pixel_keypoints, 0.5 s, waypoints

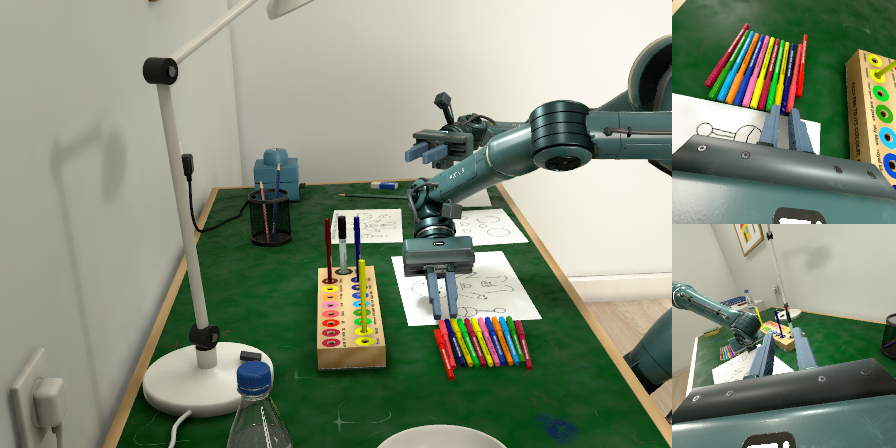R 156 -127 1612, -57 29 -77, -82 -15 55, 26. L 171 136 1338, 5 86 -51, -100 5 -2, 14. Base. Camera 594, -4 -94 -33

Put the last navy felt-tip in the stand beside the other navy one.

R611377500592400500571396500 L600534487597636487620634487
